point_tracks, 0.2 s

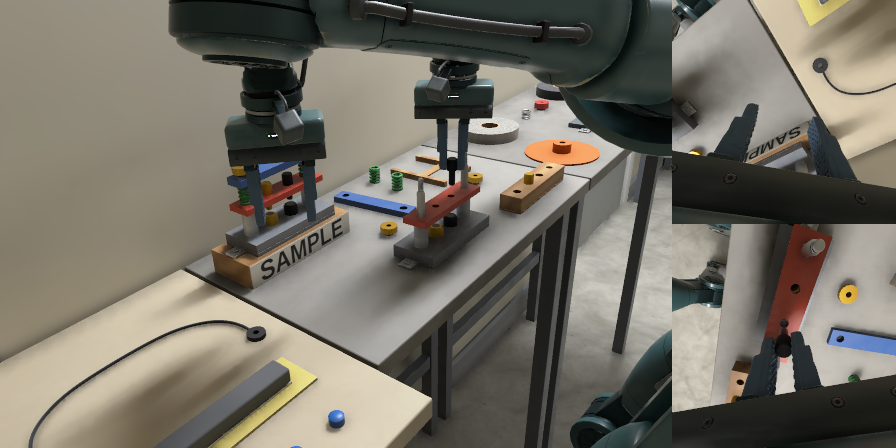R 179 -97 891, 7 89 45, -98 -3 21, 16. L -62 -15 715, 7 89 45, -100 9 -2, 51. Base. Camera 456, -7 -89 -45
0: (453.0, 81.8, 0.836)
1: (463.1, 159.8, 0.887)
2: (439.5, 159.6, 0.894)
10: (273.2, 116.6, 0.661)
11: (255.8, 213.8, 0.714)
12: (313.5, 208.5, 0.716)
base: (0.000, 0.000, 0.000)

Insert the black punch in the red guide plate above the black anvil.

0: (452.6, 85.4, 0.838)
1: (457.5, 163.0, 0.890)
2: (444.2, 162.9, 0.894)
